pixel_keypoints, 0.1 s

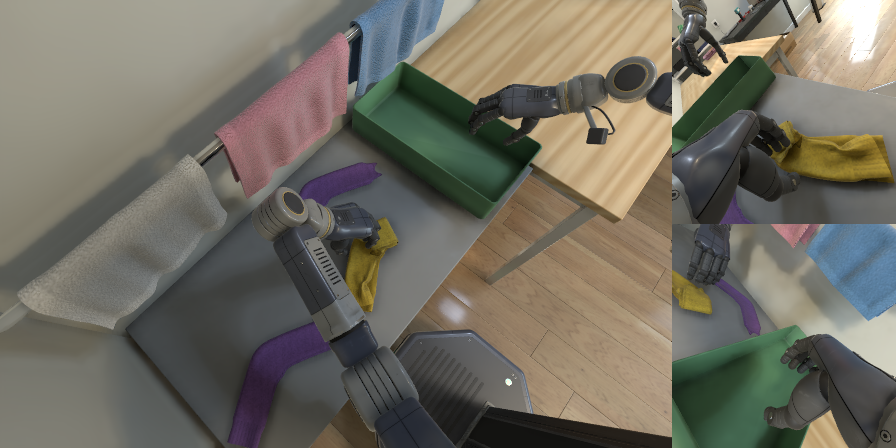R 329 -190 772, -23 33 92, -94 -31 -12, 64, tips 15 7 124, 21 86 125, 4 86 125, -13 87 122, -27 89 109. L 42 47 761, 9 44 89, -93 37 -8, 38, tips 15 -20 124, 21 -73 125, 4 -74 125, -13 -74 122, -28 -76 110. Camera 775, -3 -40 -92

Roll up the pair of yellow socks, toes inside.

R694310500670374499637355500t500500500i500500500m500499500r500500500l500500500 L521492505511538506538520504t500504500i500496500m500496500r500497500l500497500
